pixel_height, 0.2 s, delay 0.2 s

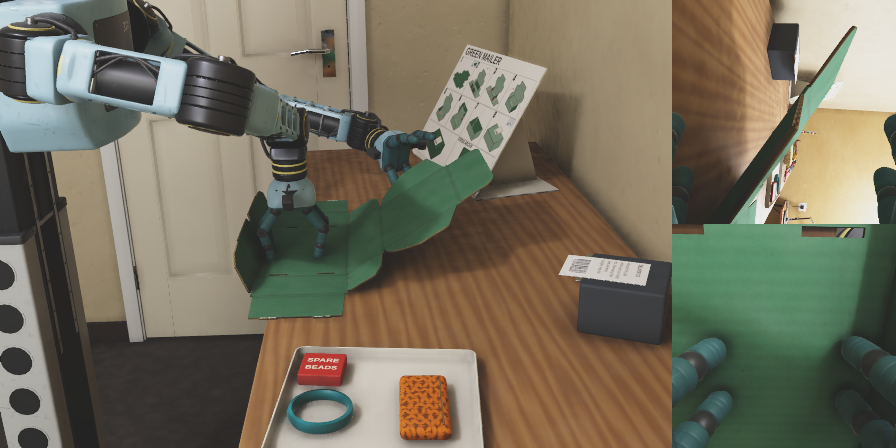R -97 517 1296, 0 100 0, -100 0 0, 66, tips 18 -41 131, 19 41 131, -19 41 131, -19 -41 131. L 141 426 1451, 45 14 -88, 7 -99 -13, 112, tips 18 66 131, 19 -66 131, -19 -66 131, -19 66 131. Base. Camera 534, -2 34 94, 100 5 0

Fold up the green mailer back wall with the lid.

R294252009500499502501t500500501i500501500m500500500r500501501 L420169106500500500500i500500501m500500500r500499500 B500500500
